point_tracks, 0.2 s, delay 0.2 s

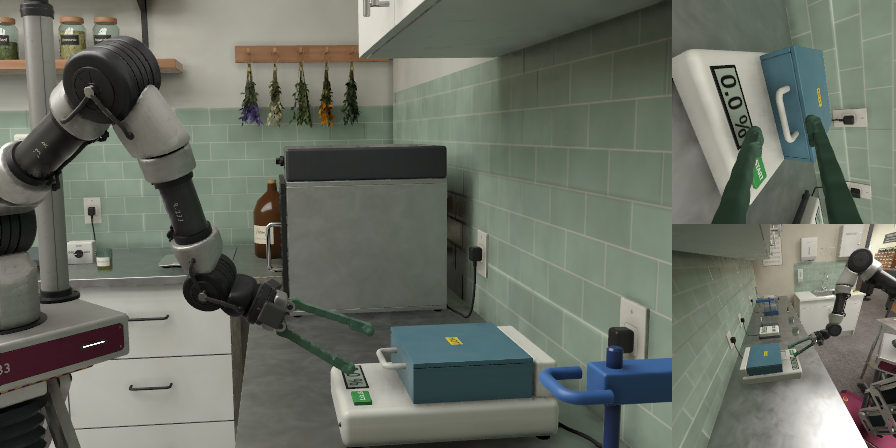R 32 203 1110, 89 43 14, 44 -89 -8, 54. Camera 484, -2 -99 -13
0: (288.6, 316.3, 1.093)
1: (344.5, 365.8, 1.113)
2: (364.3, 326.5, 1.107)

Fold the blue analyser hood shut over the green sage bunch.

0: (252.8, 288.1, 1.081)
1: (306.2, 345.7, 1.102)
2: (333.3, 291.8, 1.094)
